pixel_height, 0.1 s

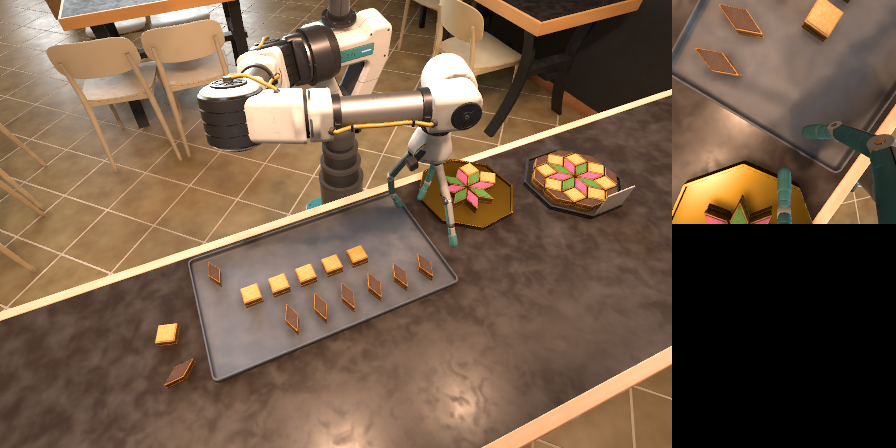R 152 646 593, -8 100 -4, -43 0 90, 121, tips 0 -138 177, 25 15 200, -29 17 200. Base. Camera 721, -3 77 64, 100 4 0

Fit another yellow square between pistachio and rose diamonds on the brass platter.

R386224075502503495501t500501500i500500500m500500500 B500500500
